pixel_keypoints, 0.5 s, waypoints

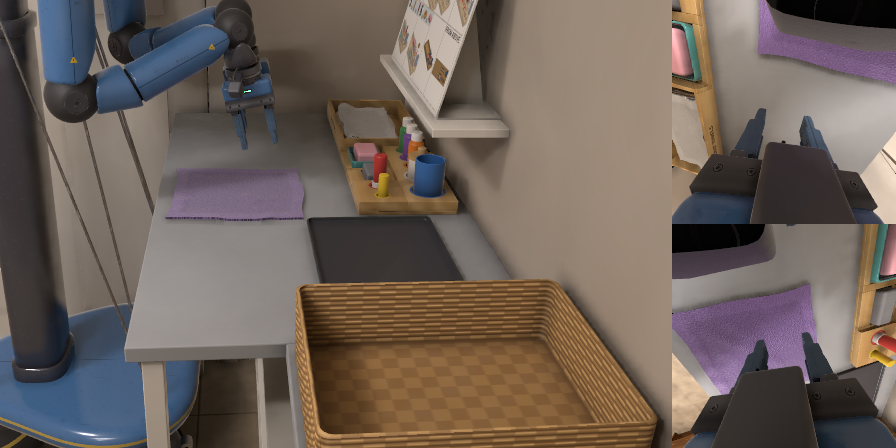R -154 -170 1614, 17 88 44, 98 -19 1, 50. L -168 -226 1735, 18 88 43, -98 20 -1, 50. Base. Camera 624, 4 -91 -42

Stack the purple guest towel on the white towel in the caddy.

R394324434384419434421413436 L395295438386384439420378441 B500500500
